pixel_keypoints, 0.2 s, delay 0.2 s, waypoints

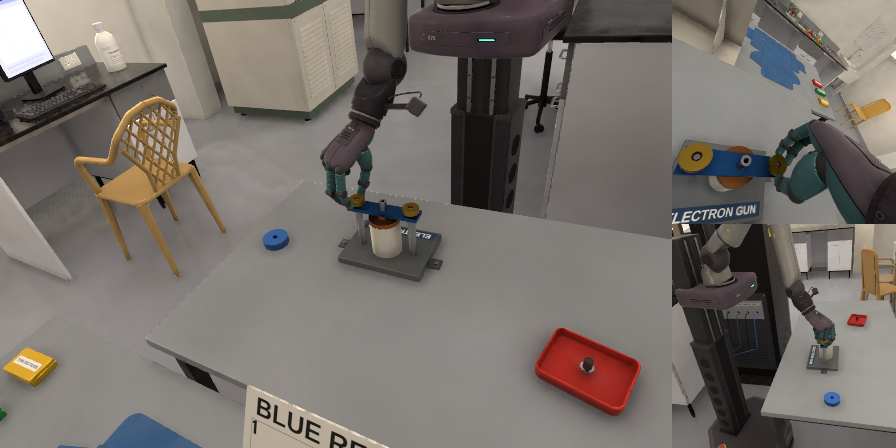R 34 -49 816, 14 79 60, -78 46 -42, 20, tips 9 26 123, 24 65 126, 5 58 123, -10 43 56, -22 41 51. Base. Camera 578, -15 -79 -60

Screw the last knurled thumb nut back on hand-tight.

R512374494528443516512478472t506485500i500516500m501527500r500497508l501498507 B500500500
